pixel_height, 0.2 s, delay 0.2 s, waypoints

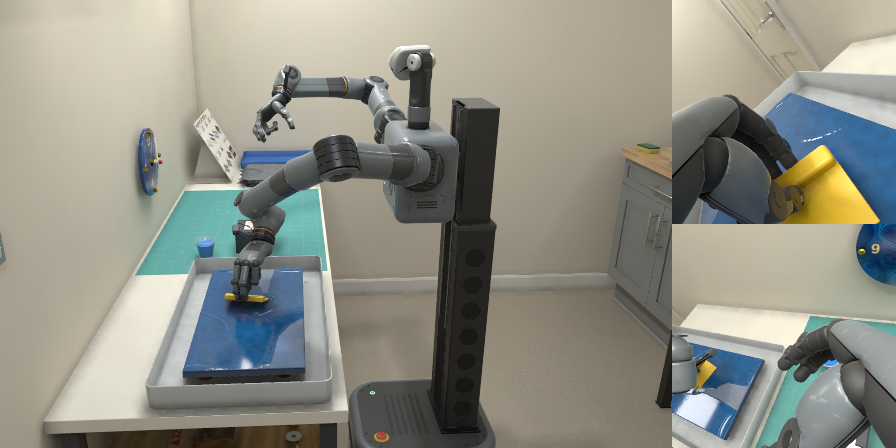R -182 378 1878, 37 62 -69, -93 30 -23, 78, tips 17 -1 123, 28 94 125, 6 94 125, -13 40 67. L -229 685 1376, -8 94 -33, 19 34 92, 14, tips 18 -34 123, 25 -65 124, 6 -64 125, -14 -43 56. Base. Camera 764, 0 34 94, 100 0 0

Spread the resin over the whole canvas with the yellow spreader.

R276130386500501500499t500500501i500500500r500500500 L280311078499470500486t501485495i499510497m500508496r500500500 B500500500
